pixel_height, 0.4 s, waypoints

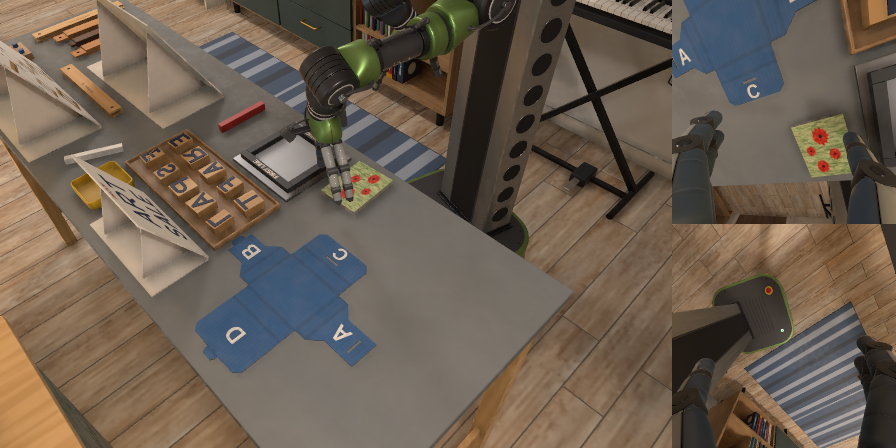R 149 763 1169, 0 100 0, -97 0 -24, 126, tips 0 -84 140, 12 83 142, -12 83 142. L -34 725 778, 8 97 -23, -31 24 92, 126, tips 0 75 145, 12 -74 147, -12 -74 147. Base. Camera 845, -3 74 67, 100 3 0

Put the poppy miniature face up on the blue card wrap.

R406078082t500500500i500500500m500500500 L331176120500500500500 B542502545
